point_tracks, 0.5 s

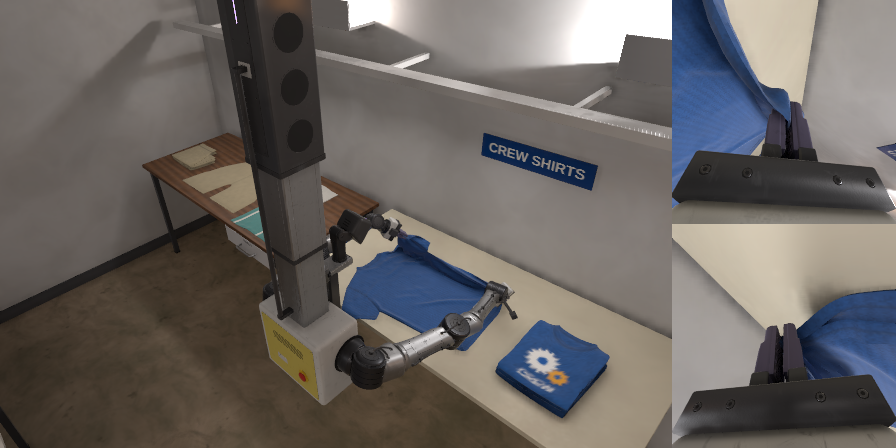R 716 308 2091, 48 23 85, -69 69 21, 5. L 323 52 2350, 84 37 40, 50 -82 -29, 4. Base. Camera 1529, -7 -83 -55
0: (497.7, 292.5, 1.989)
1: (505.5, 293.5, 2.088)
2: (501.0, 297.4, 2.093)
10: (382.5, 224.6, 2.302)
11: (403.9, 231.9, 2.346)
12: (401.3, 235.9, 2.353)
base: (0.000, 0.000, 0.000)

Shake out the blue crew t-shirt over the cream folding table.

0: (495.2, 295.3, 1.987)
1: (502.6, 297.9, 2.086)
2: (499.3, 301.3, 2.089)
10: (376.9, 232.4, 2.303)
11: (398.4, 242.7, 2.336)
12: (394.9, 246.4, 2.347)
